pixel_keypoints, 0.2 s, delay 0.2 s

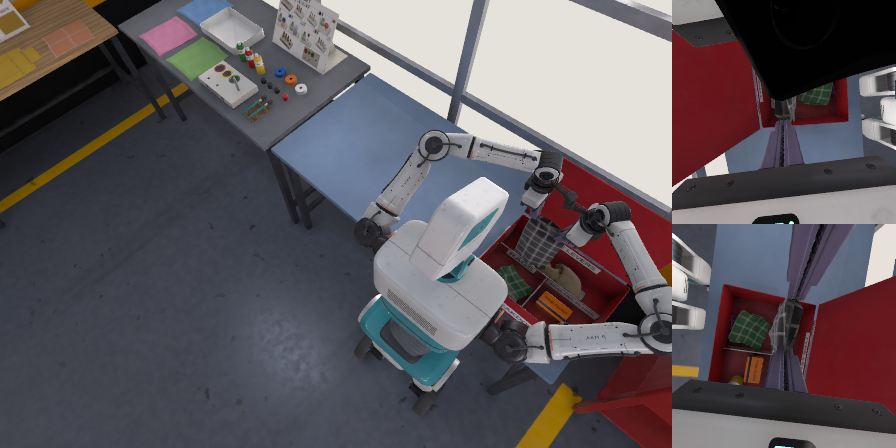R 707 41 1266, 2 25 97, 69 -70 17, 3. L 635 -34 1280, 28 47 84, -69 70 -17, 3. Base. Camera 1489, -8 -48 -87

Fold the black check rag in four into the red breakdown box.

R742506505719523505721518504 L701456505692490504698480505 B500500500
